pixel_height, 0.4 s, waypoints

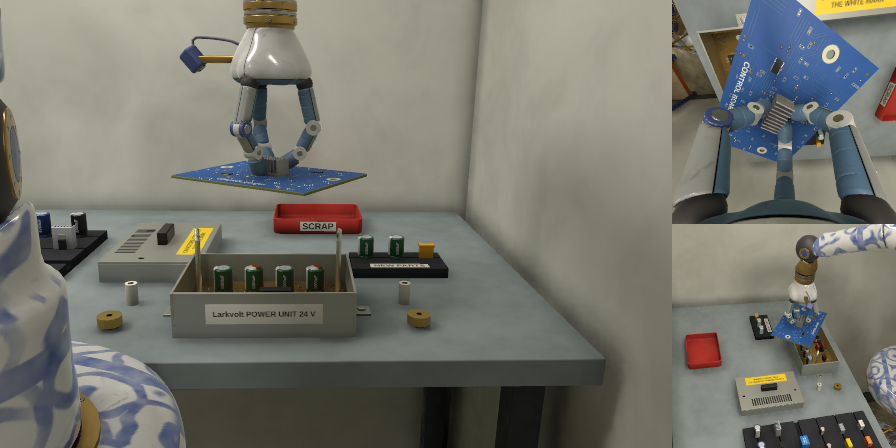R -73 109 679, 0 100 0, 53 0 85, 20, tips 0 -24 146, 12 9 144, -12 9 143. Base. Camera 274, 0 26 96, 100 -2 0

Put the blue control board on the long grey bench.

R279177129500580499485t500514494i500490498m500492499 B500500500
